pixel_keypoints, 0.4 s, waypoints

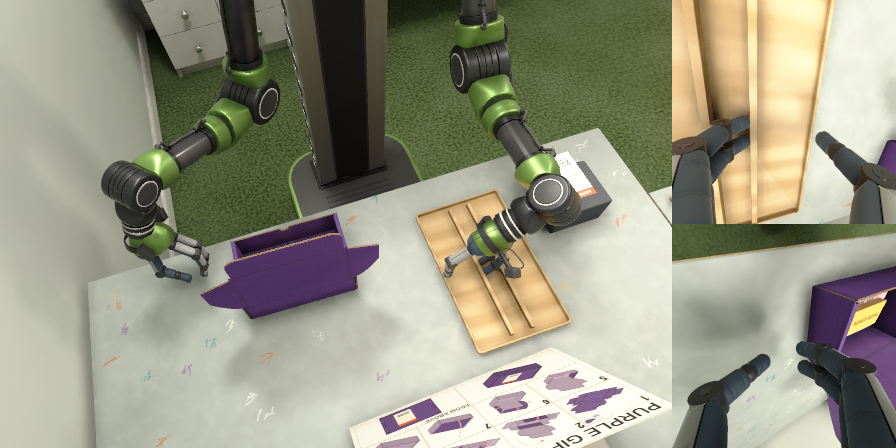R -294 98 1000, 55 59 59, 83 -46 -31, 28, tips 0 -24 145, 12 21 146, -12 22 147. L 272 91 997, -18 55 82, -94 14 -31, 71, tips 0 44 145, 12 -45 147, -12 -44 147. Base. Camera 974, -8 -47 -88

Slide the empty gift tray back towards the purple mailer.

R313520500349578501368561499t500500500i500500500m500500500 L613539493571588491606579493t500500500i500504499m500503499
